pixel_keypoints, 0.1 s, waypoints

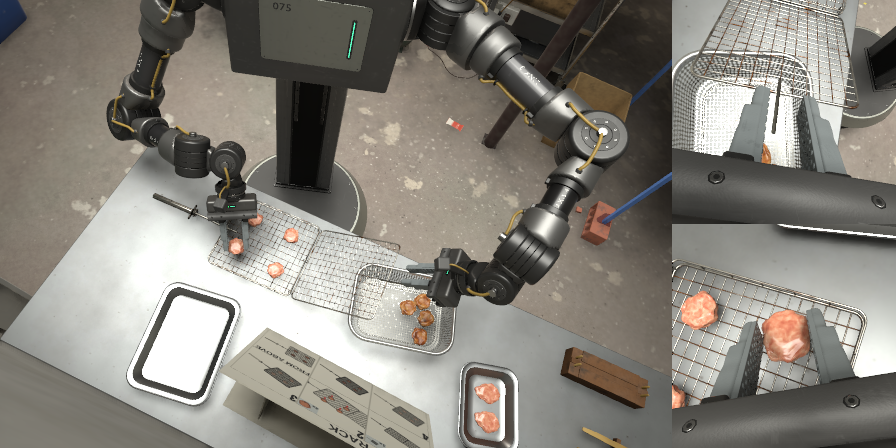R -240 49 1141, 0 92 40, -99 6 -15, 36. L 159 111 1020, -69 5 72, 38 -82 43, 23. Base. Camera 1137, 11 -42 -90

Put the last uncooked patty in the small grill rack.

R397460504411529503391531504 L622579501576563500570589500 B500500500
